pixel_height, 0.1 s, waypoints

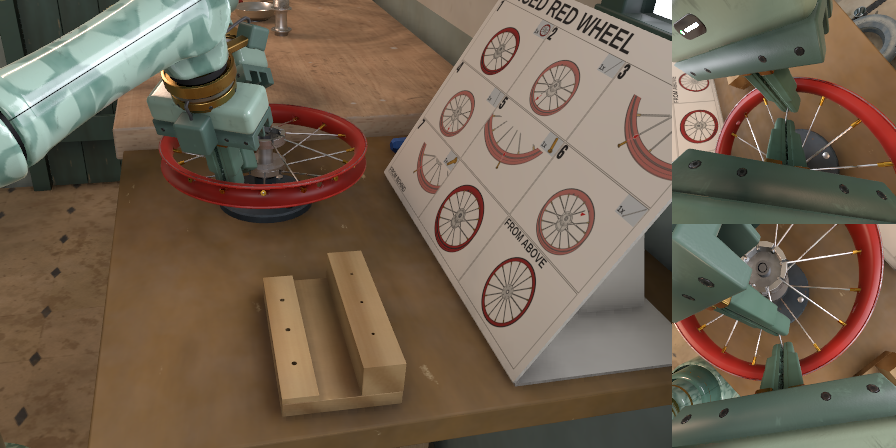R -106 331 666, 11 94 33, 95 0 -32, 2. L -95 326 701, 29 77 -57, -74 55 37, 0. Base. Camera 406, 2 50 87, 100 -3 0

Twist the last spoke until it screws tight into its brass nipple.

R228178075500500500499 L243161079494504484510 B500500500
